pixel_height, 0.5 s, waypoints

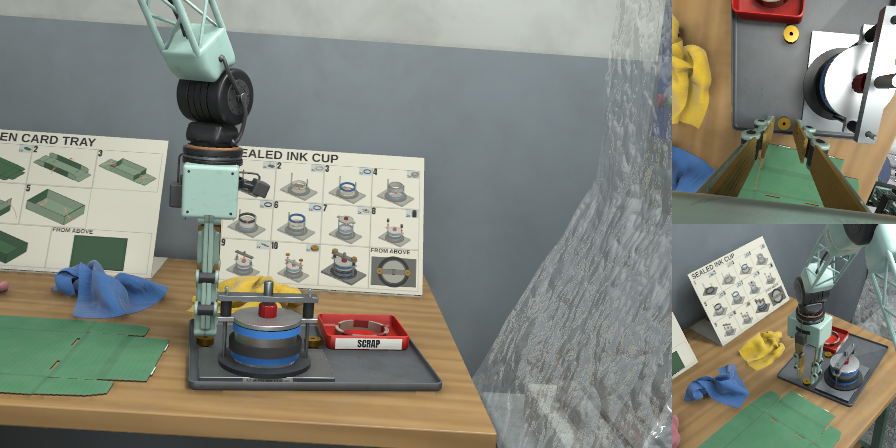R -174 398 1289, 0 100 1, 10 1 -99, 39. Camera 451, 1 18 98, 100 -7 0

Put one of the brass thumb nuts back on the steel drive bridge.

R205328031500500499500
